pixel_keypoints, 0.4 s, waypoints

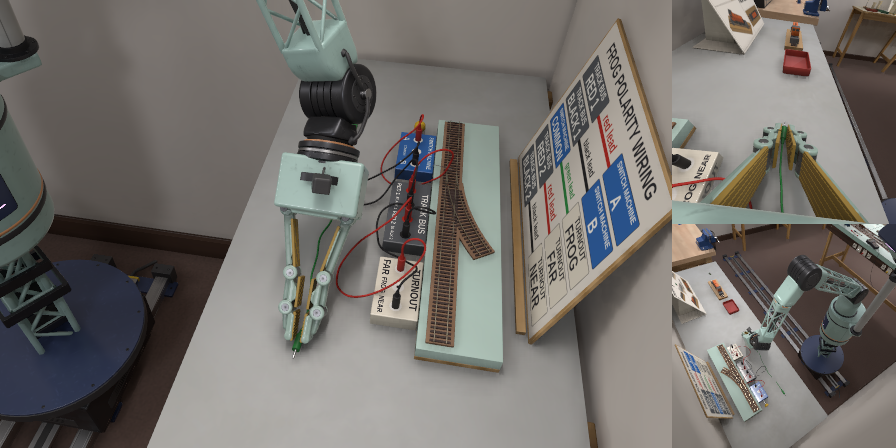R -51 146 836, -16 99 0, -98 -16 14, 10. Base. Camera 1595, 0 -69 -73

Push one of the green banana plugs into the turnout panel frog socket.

R470469411474600442459593453
